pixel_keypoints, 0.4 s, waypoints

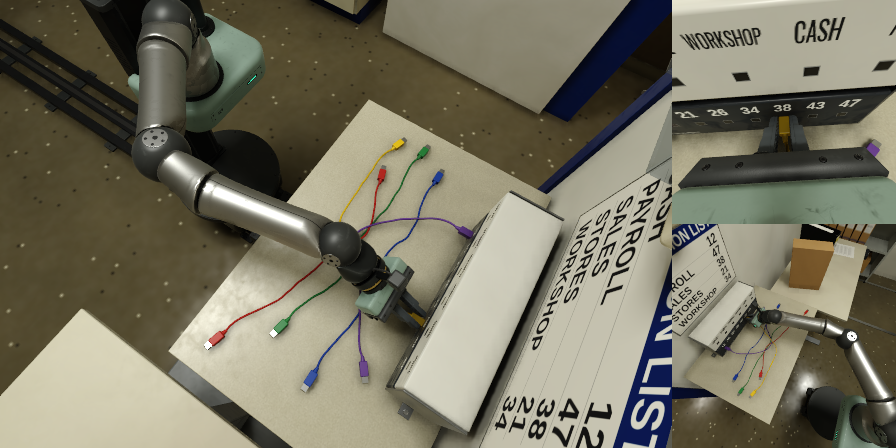R 153 178 723, 66 64 38, -54 76 -35, 15. Base. Camera 1569, 3 -39 -92

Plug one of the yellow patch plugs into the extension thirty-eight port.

R538581500583621502572651497 B500500500
